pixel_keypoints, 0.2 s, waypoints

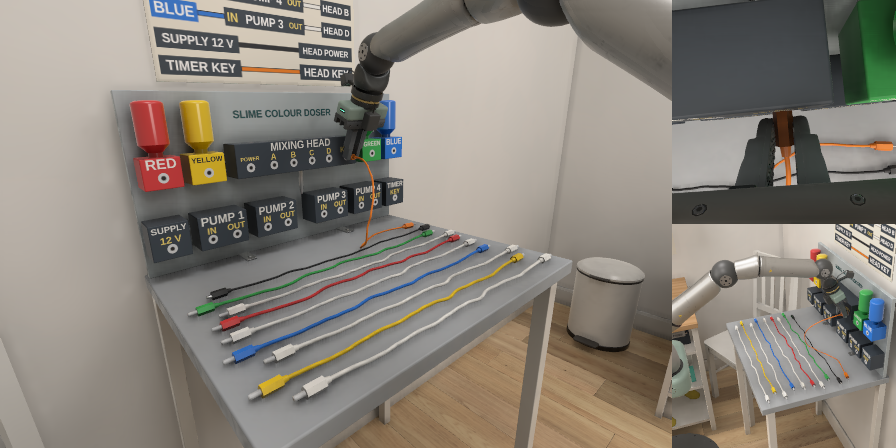R 36 -168 845, -21 79 58, 80 -20 56, 13. Camera 287, -4 -96 -28

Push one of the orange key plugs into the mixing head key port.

R528319498508393495522392500
